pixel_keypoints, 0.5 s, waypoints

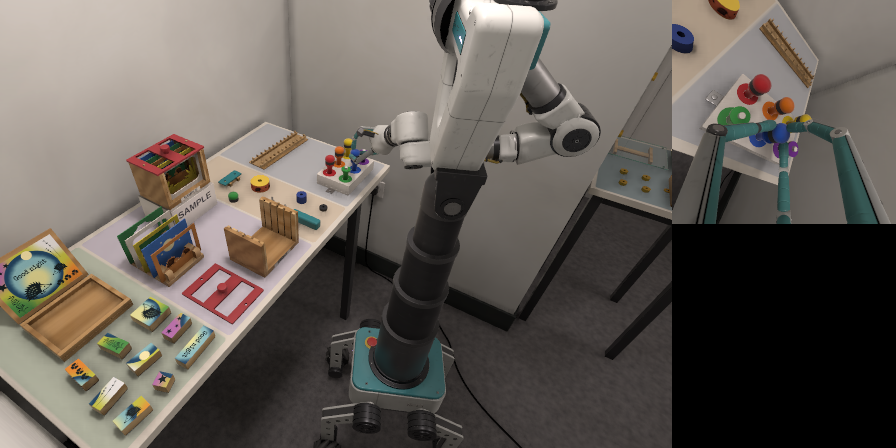R 61 -232 1272, -45 4 89, 54 -78 31, 22, tips 0 -20 199, 9 6 199, -19 11 199. Base. Camera 1595, 4 -74 -68

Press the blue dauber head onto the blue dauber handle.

R538382505516398506521389503t499520493i479487490m527481488 B500500500
